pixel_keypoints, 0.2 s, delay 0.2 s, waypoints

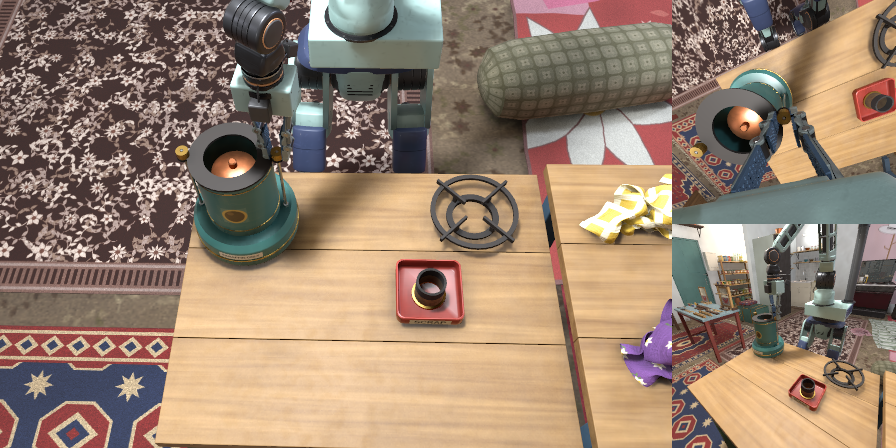R -107 -137 1102, 2 51 86, 99 13 -11, 22. Base. Camera 1134, -3 -52 -86

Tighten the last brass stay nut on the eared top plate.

R432317500424383500455388499 B500500500
